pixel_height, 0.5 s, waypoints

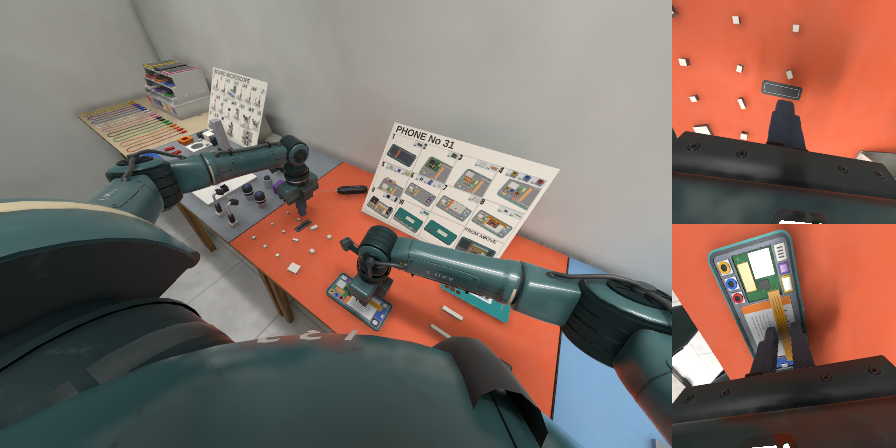R 76 538 253, -1 100 1, 61 0 79, 17. L -107 494 515, 0 100 0, 71 0 71, 0. Base. Head 28 47. Camera 558, 0 73 68, 100 0 0

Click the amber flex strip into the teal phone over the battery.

R365295026500500500483 L301211064 B500500500
